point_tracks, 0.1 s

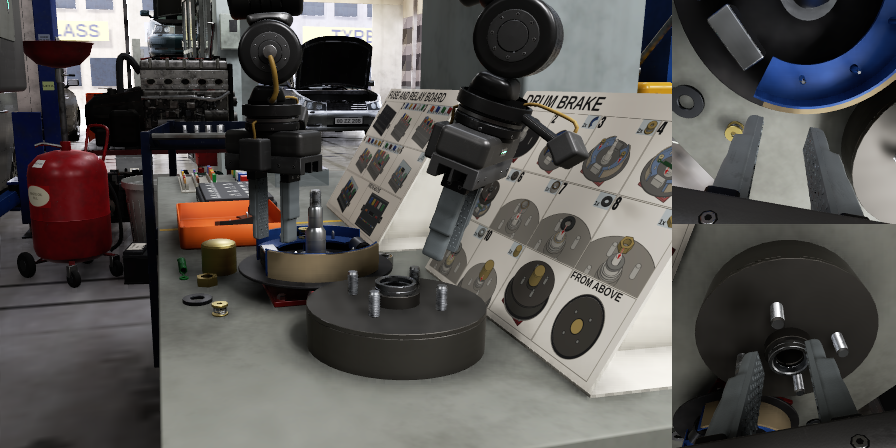R 109 18 666, -27 90 35, -50 18 -85, 32. L -75 7 803, 0 98 21, 86 10 -51, 31. Camera 274, 0 -98 -21
0: (484.1, 128.7, 0.624)
1: (451.5, 235.9, 0.688)
2: (433.0, 246.3, 0.644)
10: (271.4, 129.9, 0.778)
11: (290.9, 231.3, 0.790)
12: (256.9, 226.8, 0.816)

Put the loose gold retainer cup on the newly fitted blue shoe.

0: (484.3, 128.2, 0.624)
1: (451.8, 235.5, 0.688)
2: (433.3, 245.9, 0.644)
10: (249.8, 133.9, 0.772)
11: (272.2, 234.8, 0.791)
12: (232.1, 232.4, 0.803)
